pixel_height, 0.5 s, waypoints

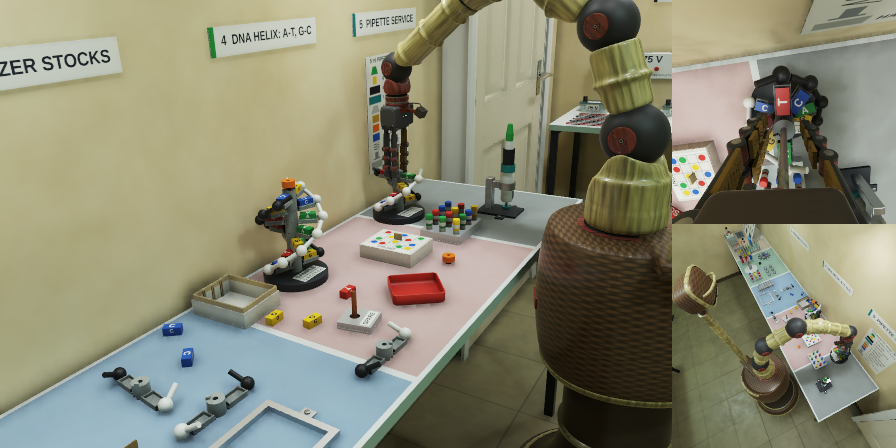R 149 460 1641, -1 100 0, 65 0 76, 44. Base. Camera 603, -2 35 94, 100 5 0

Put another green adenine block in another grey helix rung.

R405152193500500500500 B500500500
